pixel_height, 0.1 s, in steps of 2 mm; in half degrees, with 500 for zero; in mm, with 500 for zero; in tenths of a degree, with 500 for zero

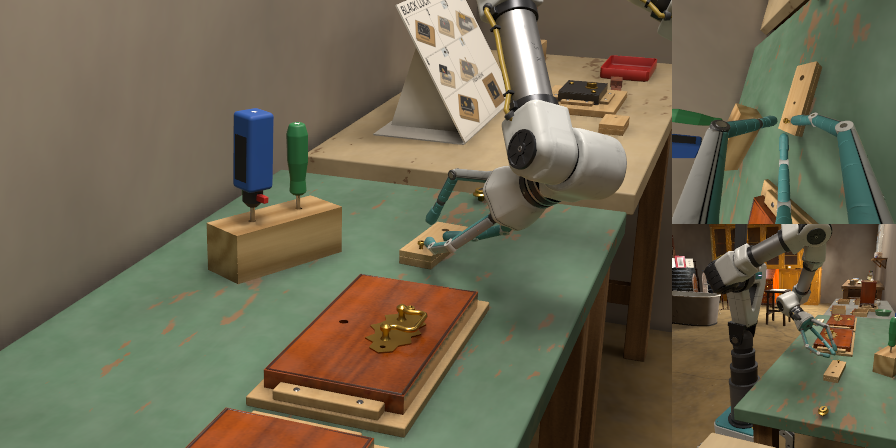R 147 533 1475, -53 54 66, 35 84 -41, 24, tips 0 -19 200, 16 10 199, -16 9 199. Base. Camera 1428, 0 33 94, 100 -1 0

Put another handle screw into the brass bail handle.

R437224452472494473501t500500500i500500500m500500500 B500500500
